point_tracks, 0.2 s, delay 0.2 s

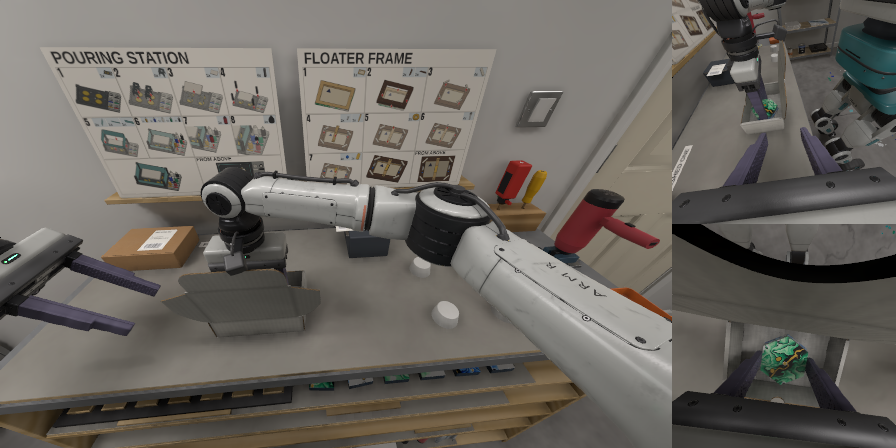R -155 164 481, 0 81 58, -100 5 -7, 79. L -325 135 367, 76 49 42, 8 58 -81, 60. Base. Head -12 35. Camera 1291, 0 -81 -58
0: (250.7, 259.2, 0.411)
1: (286.1, 297.7, 0.484)
2: (239.3, 301.1, 0.477)
10: (39.9, 277.2, 0.316)
11: (119.3, 329.2, 0.334)
12: (150.9, 285.8, 0.400)
base: (0.000, 0.000, 0.000)
head: (-0.201, 0.619)

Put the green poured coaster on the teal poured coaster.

0: (250.6, 259.4, 0.411)
1: (290.5, 297.6, 0.485)
2: (234.7, 301.5, 0.477)
10: (40.2, 277.4, 0.317)
11: (119.4, 329.3, 0.335)
12: (151.1, 286.1, 0.400)
head: (-0.200, 0.619)
